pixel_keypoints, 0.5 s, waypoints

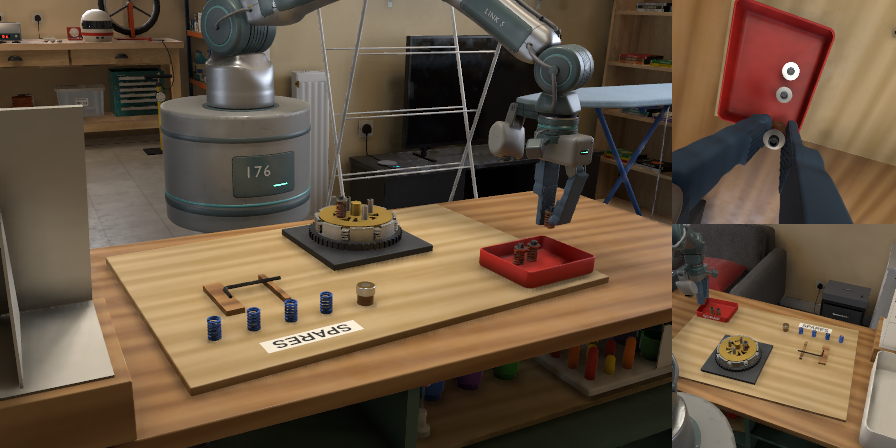R 360 -11 1141, -1 95 31, -50 -27 82, 16. Base. Camera 431, 1 -95 -32

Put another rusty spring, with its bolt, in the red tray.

R713419511711524516702518505 B500500500
